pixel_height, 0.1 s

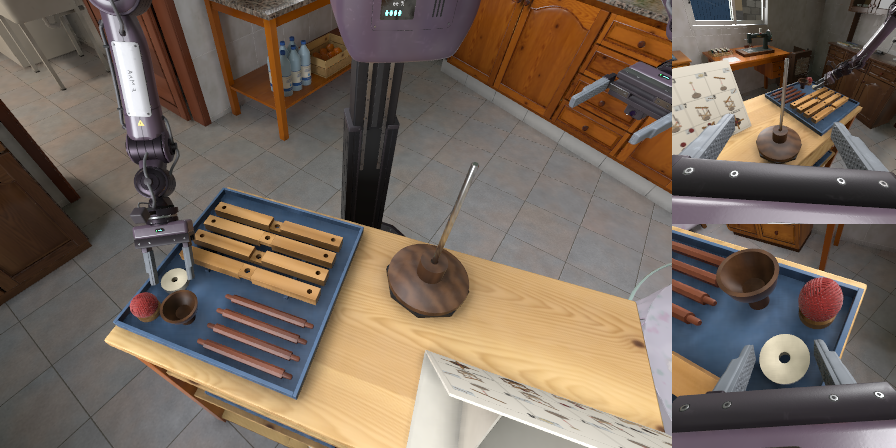R -355 659 391, 13 71 -69, -98 1 -18, 66. L 470 329 517, -87 26 -41, -43 0 90, 110. Base. Camera 690, 1 77 64, 100 -1 0

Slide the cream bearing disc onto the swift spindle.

R173277025500500500500 L606116361500500500500 B500500500
